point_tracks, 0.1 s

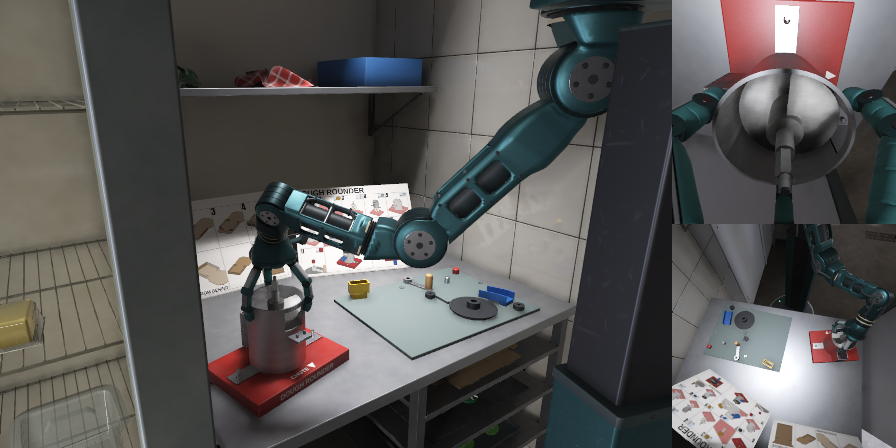R -129 166 960, 1 96 29, 33 27 -90, 118, tips 0 -68 153, 58 34 153, -58 34 153. Base. Camera 601, -1 -96 -29
0: (271.3, 247.9, 0.925)
1: (267.7, 288.0, 1.023)
2: (281.5, 316.2, 0.898)
3: (0.000, -0.068, 0.153)
4: (0.058, 0.034, 0.153)
5: (-0.058, 0.034, 0.153)
base: (0.000, 0.000, 0.000)

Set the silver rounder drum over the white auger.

0: (272.0, 248.0, 0.925)
1: (268.8, 289.4, 1.016)
2: (281.3, 314.7, 0.904)
3: (0.000, -0.059, 0.155)
4: (0.038, 0.022, 0.156)
5: (-0.038, 0.022, 0.156)
